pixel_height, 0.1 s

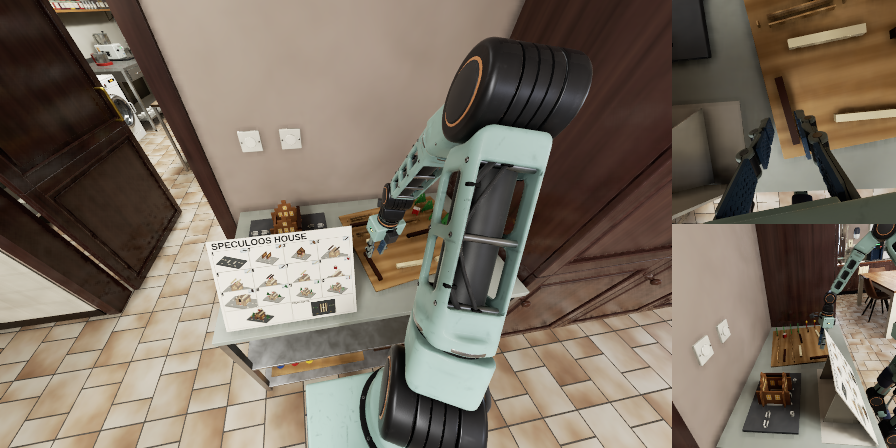R 140 626 506, -6 98 16, 94 0 34, 33. Base. Camera 743, 0 70 72, 100 0 0

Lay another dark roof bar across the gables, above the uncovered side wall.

R375256085500499500500 B500500500
